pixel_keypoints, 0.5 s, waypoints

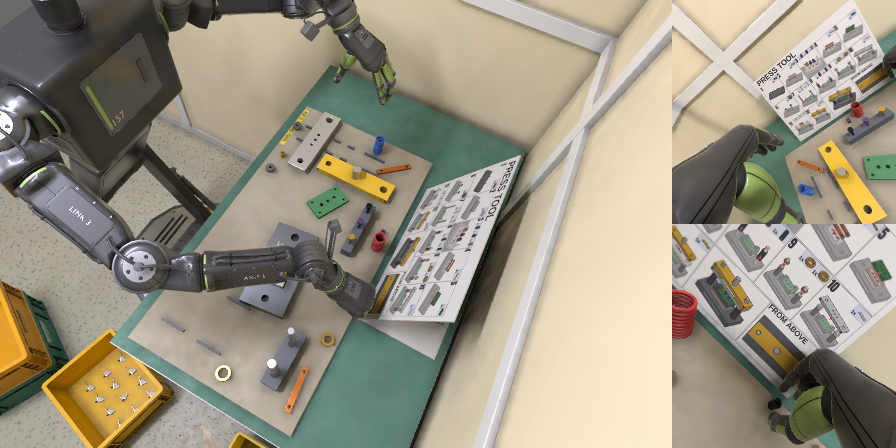R 42 180 965, -7 46 88, 95 29 -8, 15, tips 15 26 125, 15 68 126, 6 43 75, -10 40 66, -21 39 60. L 55 -304 933, -7 47 88, -89 -43 16, 96, tips 15 12 123, 21 -106 124, 4 -106 125, -13 -107 122, -28 -104 102. Base. Camera 972, 7 -46 -88

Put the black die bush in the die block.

R522590509508611508525619508t500500500i500500500m500500499r500500500l500500500 L531230500501283500547312500 B500500500
